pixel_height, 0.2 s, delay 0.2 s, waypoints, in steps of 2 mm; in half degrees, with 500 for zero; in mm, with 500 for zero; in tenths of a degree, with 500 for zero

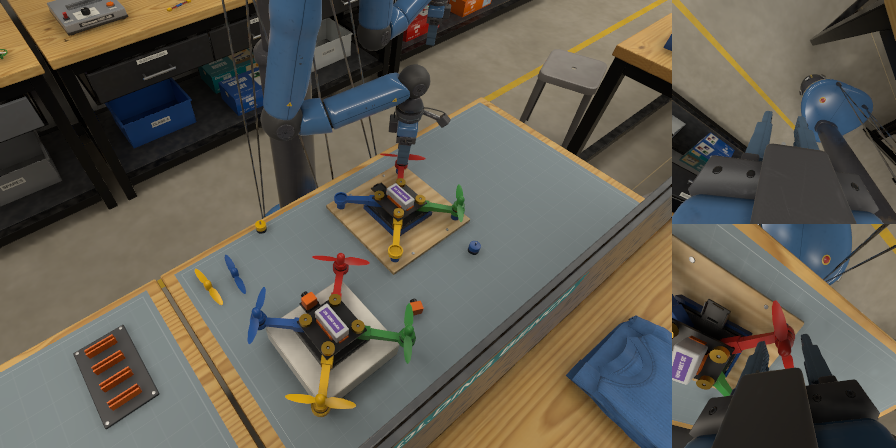R 182 835 910, 0 100 0, 14 0 99, 48. L 326 810 1458, 0 100 0, -20 0 -98, 33. Base. Camera 1720, 0 78 62, 100 0 0

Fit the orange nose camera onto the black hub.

R404147454500502500500 L430037455 B500500500
